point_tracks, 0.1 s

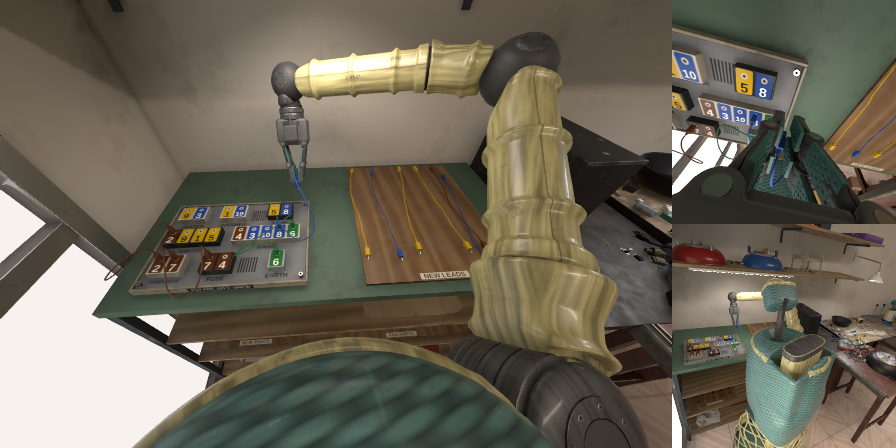R -111 -141 647, 3 93 36, 100 -3 0, 11. Base. Head -22 46. Camera 528, 0 -69 -72
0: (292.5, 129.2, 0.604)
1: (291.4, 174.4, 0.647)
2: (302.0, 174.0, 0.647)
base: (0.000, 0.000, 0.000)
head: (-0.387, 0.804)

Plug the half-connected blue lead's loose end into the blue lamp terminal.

0: (284.9, 139.0, 0.651)
1: (285.4, 181.1, 0.678)
2: (292.0, 180.7, 0.679)
head: (-0.385, 0.804)
